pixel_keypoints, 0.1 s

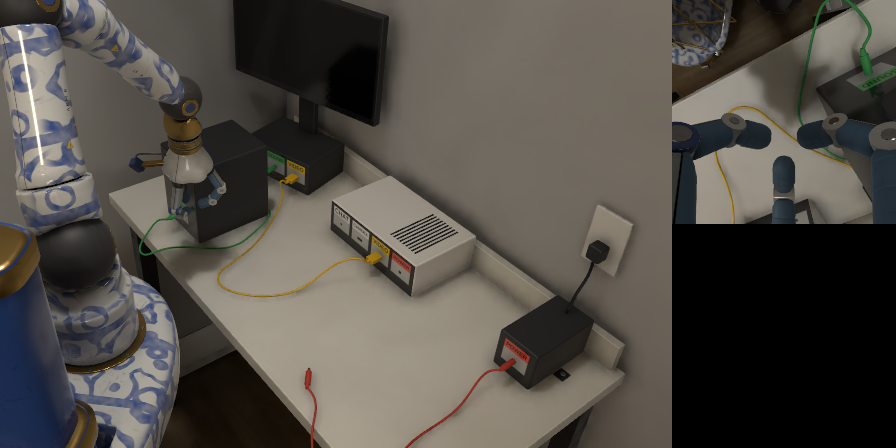R -279 -33 1418, -6 72 69, 32 -64 70, 23, tips 0 -19 133, 17 10 133, -17 10 133. Base. Camera 1000, 4 -79 -61

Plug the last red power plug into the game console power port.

R383412480379497478386475480t500500500i500500500m500500500 B500500500
